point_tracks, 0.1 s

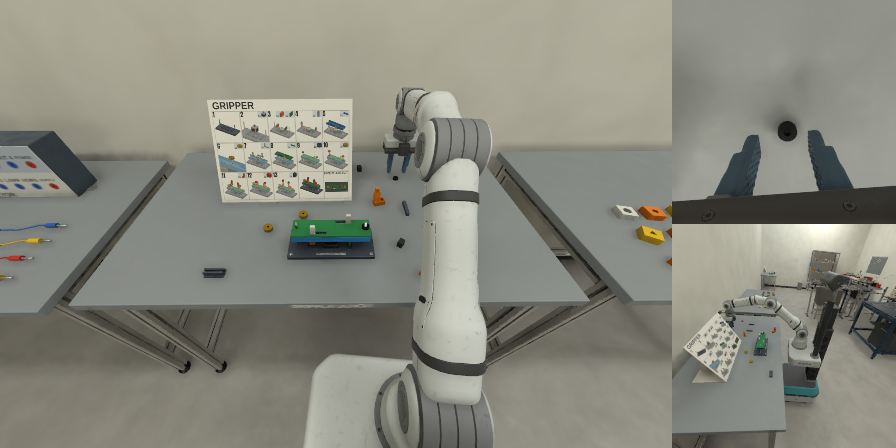R 212 -193 842, 1 68 73, 100 -2 1, 42. Base. Camera 524, 0 -68 -73
0: (402.2, 135.6, 0.754)
1: (386.7, 168.2, 0.841)
2: (404.1, 167.9, 0.842)
base: (0.000, 0.000, 0.000)

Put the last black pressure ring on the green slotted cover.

0: (402.1, 136.1, 0.755)
1: (386.6, 168.6, 0.843)
2: (404.1, 168.3, 0.843)
